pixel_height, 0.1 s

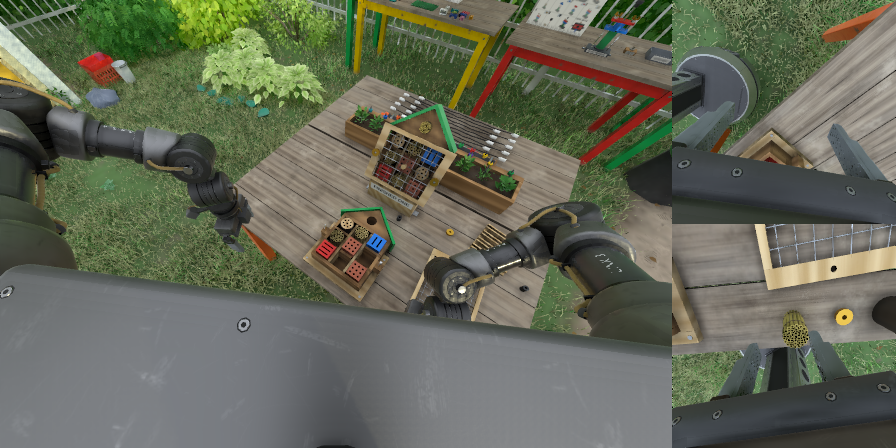R 238 727 65, 0 100 0, 88 0 -48, 57. L -281 616 312, 1 100 0, 6 0 100, 110. Base. Camera 847, 0 88 48, 100 0 0

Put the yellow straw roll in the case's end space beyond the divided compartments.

R417326111500500500500 L244230231 B500500500
